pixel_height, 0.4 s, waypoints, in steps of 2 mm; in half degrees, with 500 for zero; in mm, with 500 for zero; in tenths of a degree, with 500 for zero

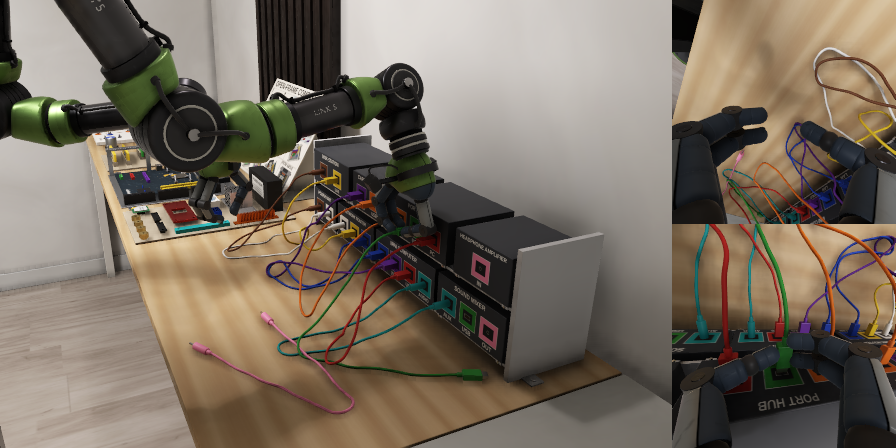R 106 382 949, -10 97 21, -58 -23 78, 8, tips 0 -13 127, 12 11 130, -12 12 131. L -213 410 1101, 3 100 -2, 58 0 81, 32, tips 0 25 130, 12 -24 131, -12 -24 131. Base. Camera 1305, 0 36 93, 100 0 0

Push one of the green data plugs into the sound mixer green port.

R404233462500500500492t500511494i500491495m500490494 L224217448500500500501t500500500i500500500m500500500 B500500500
